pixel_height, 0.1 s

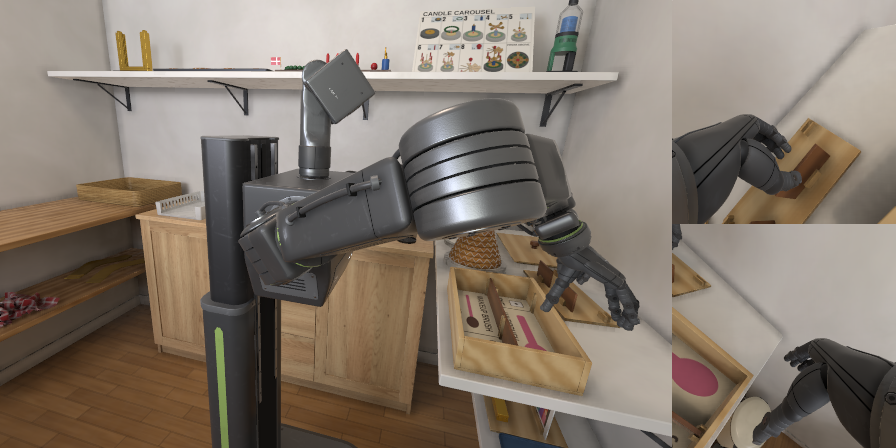R 396 257 466, 0 100 0, 97 0 -26, 81, tips 13 -10 103, 18 89 104, 3 90 105, -11 90 102, -24 88 86. L 614 338 783, 0 100 0, -92 0 39, 26, tips 13 -20 105, 18 -58 105, 3 -59 105, -10 -59 102, -23 -60 92. Base. Camera 422, 1 27 96, 100 -4 0

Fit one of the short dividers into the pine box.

R581311164500500500500 L569285062500500500501t500500500m500500500l500500500 B500500500
